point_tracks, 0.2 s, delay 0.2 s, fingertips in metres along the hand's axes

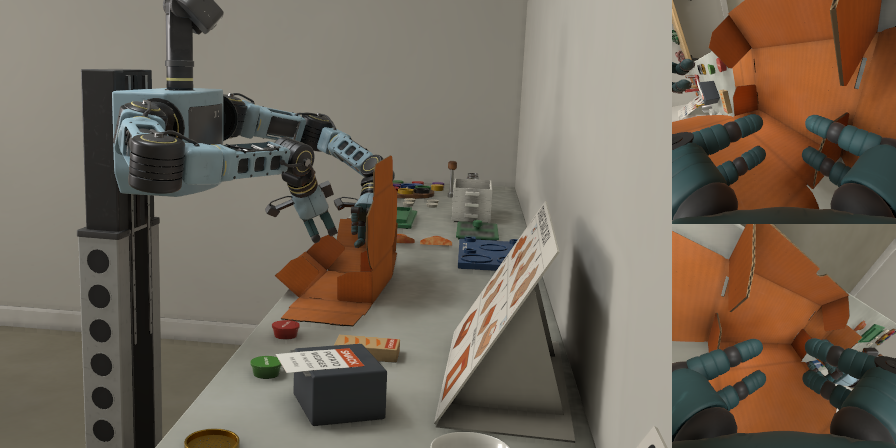R -31 19 1776, 25 69 68, -31 -60 73, 36, tips 19 -26 111, 19 26 111, -19 26 111, -19 -26 111. L 62 46 1927, -19 80 -57, 15 60 79, 37, tips 19 26 111, 19 -26 111, -19 -26 111, -19 26 111. Base. Camera 502, 2 -98 -19
0: (305.2, 192.0, 1.695)
1: (324.6, 239.9, 1.755)
2: (316.7, 223.9, 1.797)
3 thumb: (0.019, -0.026, 0.111)
4 index: (0.019, 0.026, 0.111)
5 middle: (-0.019, 0.026, 0.111)
6 ring: (-0.019, -0.026, 0.111)
10: (370.0, 202.7, 1.996)
11: (363.0, 249.7, 1.949)
12: (360.1, 235.6, 1.905)
13 thumb: (0.019, 0.026, 0.111)
14 index: (0.019, -0.026, 0.111)
15 middle: (-0.019, -0.026, 0.111)
16 ring: (-0.019, 0.026, 0.111)
base: (0.000, 0.000, 0.000)

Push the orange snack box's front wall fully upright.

0: (283.6, 210.7, 1.687)
1: (304.1, 250.7, 1.768)
2: (304.3, 228.5, 1.798)
3 thumb: (0.019, -0.027, 0.111)
4 index: (0.019, 0.027, 0.111)
5 middle: (-0.019, 0.027, 0.111)
10: (370.6, 204.4, 1.997)
11: (363.3, 251.2, 1.949)
12: (360.5, 237.0, 1.905)
14 index: (0.019, -0.027, 0.111)
16 ring: (-0.019, 0.035, 0.115)
